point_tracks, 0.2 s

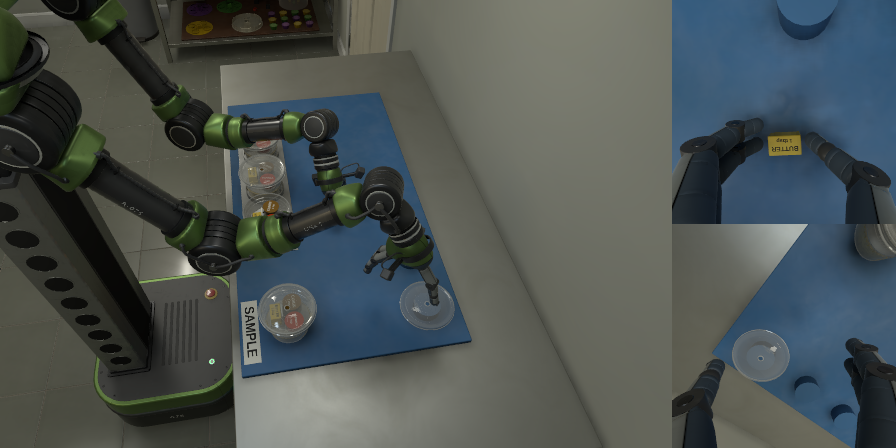R 135 118 983, -2 62 78, -83 -44 33, 126, tips 0 -75 145, 12 74 147, -12 74 146. L 13 -47 1254, 23 55 80, -2 82 -56, 45, tips 0 32 145, 12 -30 146, -12 -30 146. Base. Camera 985, 2 -62 -78
0: (409.1, 246.1, 0.889)
1: (433.2, 298.2, 0.958)
2: (370.3, 263.7, 1.007)
3: (0.000, -0.075, 0.145)
4: (0.012, 0.074, 0.147)
5: (-0.012, 0.074, 0.146)
10: (328.9, 176.1, 1.158)
11: (339.9, 215.2, 1.236)
12: (340.1, 195.3, 1.273)
13: (0.000, 0.032, 0.145)
14: (0.012, -0.030, 0.146)
15: (-0.012, -0.030, 0.146)
base: (0.000, 0.000, 0.000)

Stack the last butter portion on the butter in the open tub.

0: (409.1, 246.0, 0.889)
1: (433.1, 298.2, 0.958)
2: (370.3, 263.7, 1.007)
5: (-0.012, 0.074, 0.147)
10: (329.0, 176.0, 1.158)
11: (339.9, 213.9, 1.238)
12: (340.1, 196.5, 1.270)
13: (0.000, 0.028, 0.145)
14: (0.012, -0.025, 0.146)
15: (-0.012, -0.026, 0.146)
